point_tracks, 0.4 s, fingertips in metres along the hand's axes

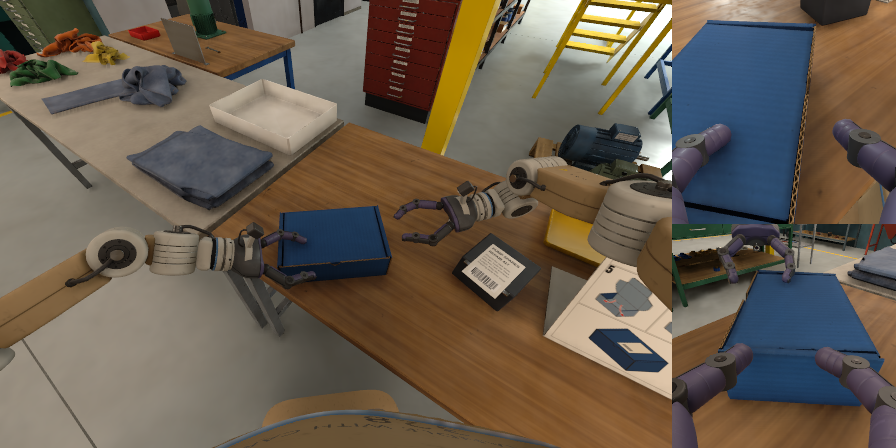R 152 4 596, -96 25 11, -13 -76 63, 44, tips 0 -30 146, 0 30 146. L -66 71 564, 85 10 51, 28 74 -61, 73, tips 0 43 146, 0 -46 146. Base. Head -6 50. Camera 565, 0 -64 -77
0: (458.0, 211.0, 0.583)
1: (407.6, 236.0, 0.576)
2: (399.3, 214.0, 0.616)
3 thumb: (0.000, -0.030, 0.146)
4 index: (0.000, 0.030, 0.146)
10: (245.4, 254.3, 0.502)
11: (308.6, 275.8, 0.536)
12: (299.4, 239.6, 0.592)
13 thumb: (0.000, 0.043, 0.146)
14 index: (0.000, -0.046, 0.146)
base: (0.000, 0.000, 0.000)
head: (-0.106, 0.873)

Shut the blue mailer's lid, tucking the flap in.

0: (457.8, 210.9, 0.583)
1: (407.5, 236.1, 0.576)
2: (399.2, 213.9, 0.617)
4 index: (0.000, 0.030, 0.147)
10: (243.0, 250.8, 0.494)
11: (306.1, 268.1, 0.534)
12: (299.1, 241.2, 0.578)
13 thumb: (0.000, 0.031, 0.146)
14 index: (0.000, -0.034, 0.146)
